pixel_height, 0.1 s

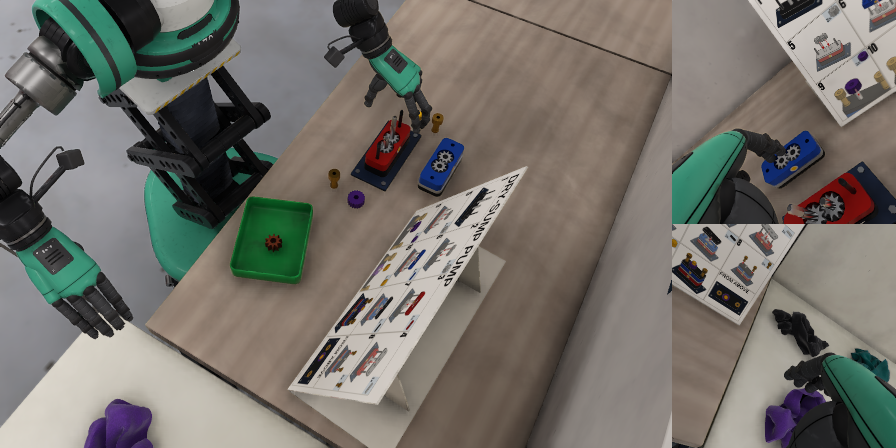R -345 790 351, 0 100 0, 74 0 -67, 96, tips 15 -12 123, 21 106 124, 4 106 125, -13 107 122, -28 104 102. L 123 861 772, 1 100 -1, -84 1 54, 96, tips 15 10 123, 24 -104 124, 7 -105 125, -10 -40 68, -21 -40 60. Base. Camera 997, 1 86 51, 100 -1 0

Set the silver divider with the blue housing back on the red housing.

R098292207t500500500 L405113145500499500486t500490501i500508501m500510500r500500498l500500500
